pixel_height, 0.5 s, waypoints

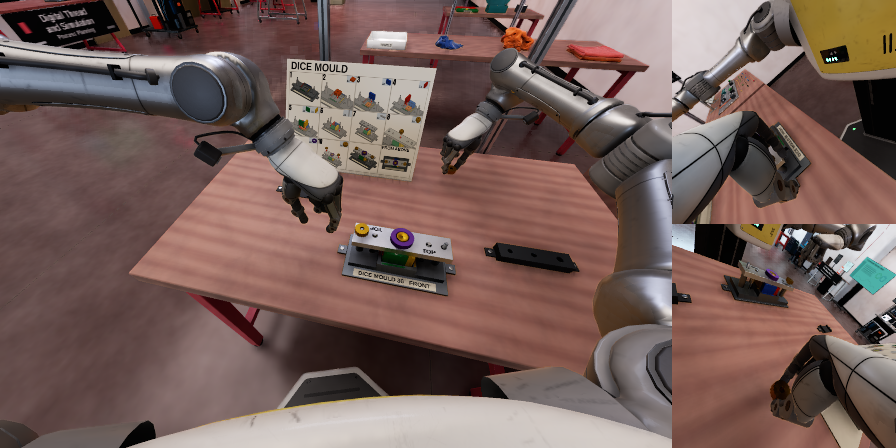R 350 412 567, 1 100 1, -92 1 -40, 13, tips 15 30 134, 16 71 135, 7 48 68, -11 47 60. L -37 317 270, 0 100 0, -93 0 38, 23, tips 14 -24 134, 16 -78 136, 7 -47 80, -11 -44 71. Base. Camera 469, 0 77 64, 100 0 0

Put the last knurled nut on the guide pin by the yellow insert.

R452180085499438500487t499510498i502490497m500500500r500500500 L315221152500500500499t500500500i500501500m500500500r500500500 B500500500
